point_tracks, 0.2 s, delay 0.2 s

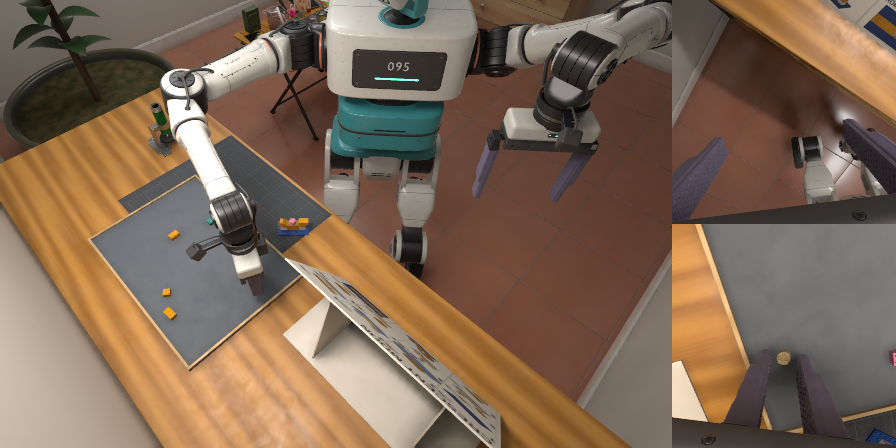R -182 134 935, 0 60 80, -35 -75 56, 27. L 328 -60 754, 0 60 80, -100 -6 5, 128. Base. Camera 1665, 0 -60 -80
0: (244.7, 253.9, 0.839)
1: (256.8, 291.4, 0.922)
2: (251.7, 274.0, 0.949)
10: (541.4, 139.9, 0.658)
11: (474.1, 188.0, 0.757)
12: (556.8, 192.5, 0.751)
base: (0.000, 0.000, 0.000)

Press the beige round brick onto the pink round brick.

0: (245.2, 256.2, 0.846)
1: (257.2, 293.2, 0.929)
2: (251.9, 275.9, 0.955)
10: (541.4, 140.1, 0.658)
11: (474.1, 188.2, 0.757)
12: (556.8, 192.6, 0.751)
